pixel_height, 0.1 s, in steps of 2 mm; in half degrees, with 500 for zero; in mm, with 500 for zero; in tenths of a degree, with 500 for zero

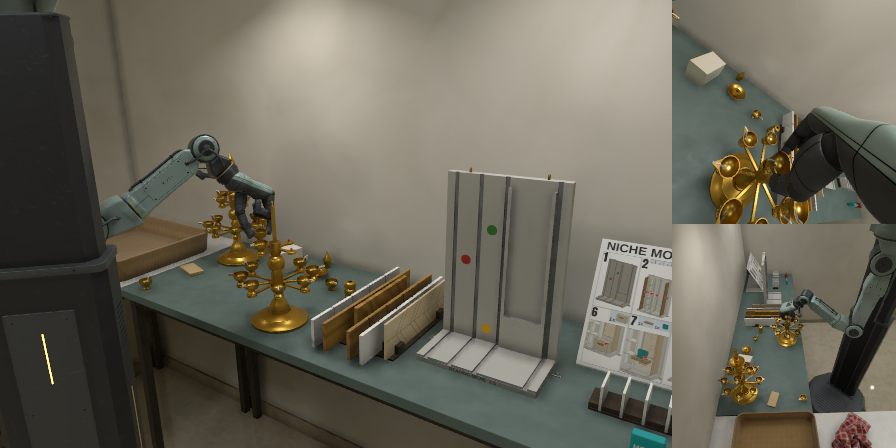R -221 428 1382, 12 97 -23, 85 2 52, 19, tips 19 29 149, 20 82 150, 8 54 76, -13 52 68. Base. Camera 1484, -1 29 96, 100 3 0

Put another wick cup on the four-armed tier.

R258231526500500500485t501511498i501490498m500500501r500500500 B500500500
